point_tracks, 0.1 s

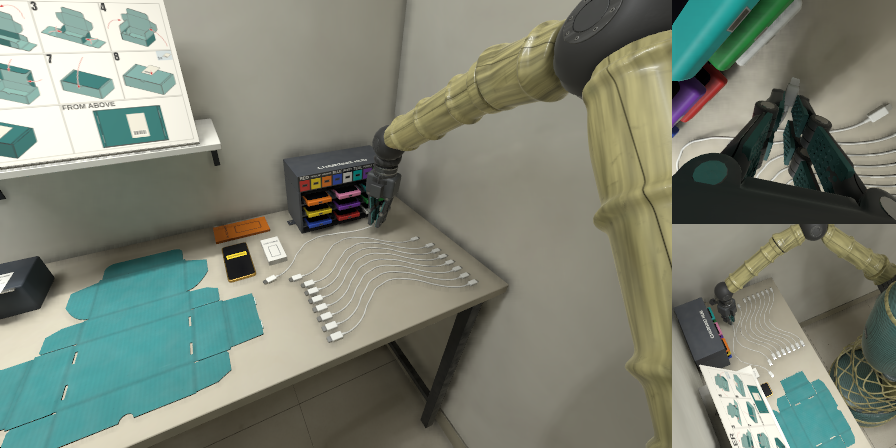R 124 -19 882, -5 81 59, 84 35 -41, 11. Base. Camera 532, 0 -83 -56
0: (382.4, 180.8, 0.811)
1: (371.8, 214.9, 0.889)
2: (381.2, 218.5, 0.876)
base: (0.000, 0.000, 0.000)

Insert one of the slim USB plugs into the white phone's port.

0: (389.8, 180.1, 0.803)
1: (380.4, 216.4, 0.873)
2: (387.2, 217.6, 0.870)
